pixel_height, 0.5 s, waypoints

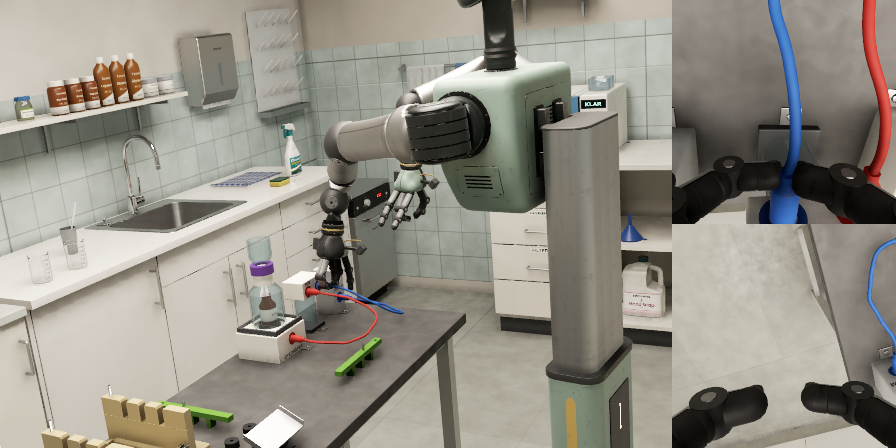R 151 559 2208, -6 100 5, -70 0 -71, 18, tips 0 -19 129, 23 102 129, 0 17 131, -23 102 129. L -92 686 2063, -16 98 -11, -46 -17 -87, 3, tips 0 12 128, 23 -78 145, 0 -8 130, -23 -78 145. Base. Camera 792, -3 24 97, 99 11 0

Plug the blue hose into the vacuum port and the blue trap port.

R410219231500500500499t500499501i500500500m500500500r500500500 L325288107501500501497t500478483i500500500m500533469r500500500 B500500500
